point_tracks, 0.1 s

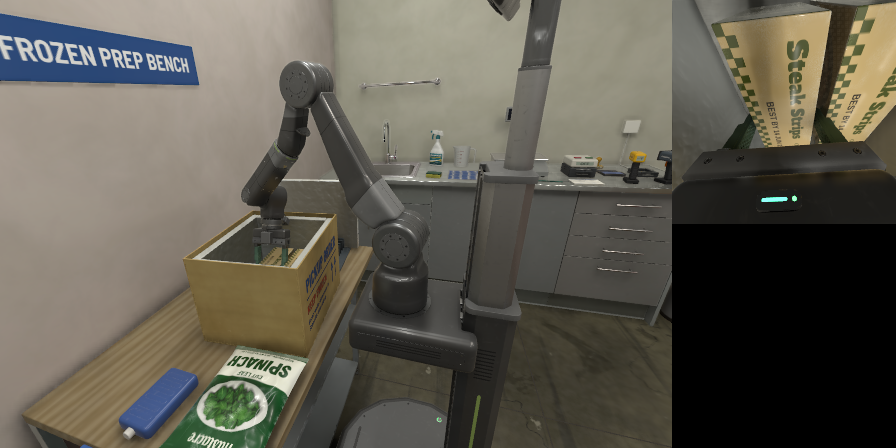R -210 136 998, -4 100 5, 97 5 -25, 79. Base. Camera 650, -5 -92 -38
0: (270.7, 228.0, 0.993)
1: (255.9, 264.0, 1.011)
2: (284.0, 266.5, 0.986)
base: (0.000, 0.000, 0.000)

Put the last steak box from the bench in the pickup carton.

0: (270.5, 226.7, 0.991)
1: (255.6, 262.8, 1.009)
2: (283.8, 265.2, 0.984)
